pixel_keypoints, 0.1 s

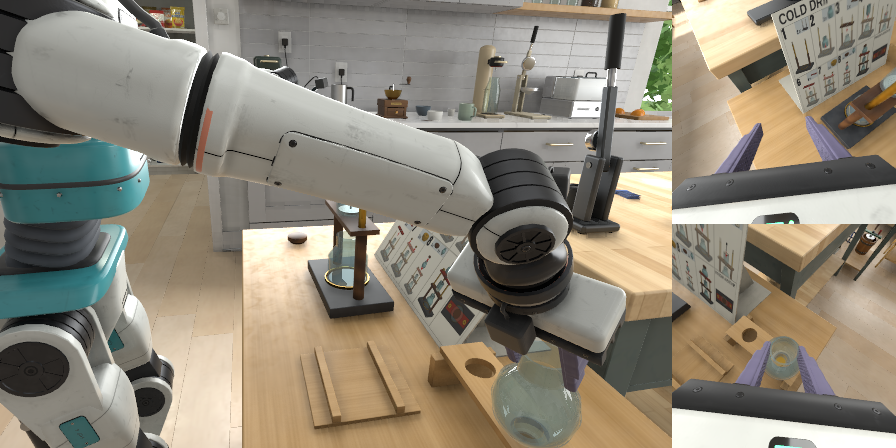R 225 149 450, 42 62 66, 67 27 -69, 49. L 17 -147 1074, 58 80 16, -21 34 -92, 80. Base. Camera 448, 3 -94 -35

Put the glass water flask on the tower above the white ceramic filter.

R700574470683646472744687478 L478356500 B500500500
